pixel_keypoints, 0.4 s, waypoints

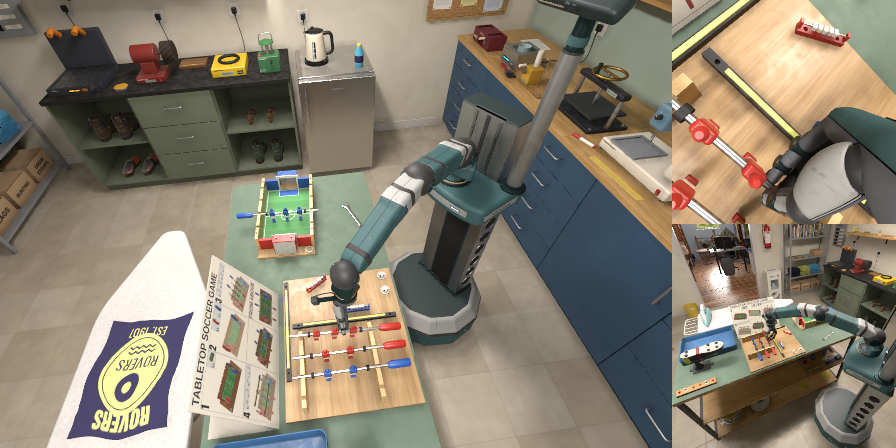R 22 314 1020, 11 98 18, -7 -18 98, 3, tips 15 37 124, 22 54 125, 4 55 125. Base. Camera 1053, -4 -67 -74

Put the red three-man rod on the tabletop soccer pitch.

R487535561491590565491588555t502516494i498488495m501495498
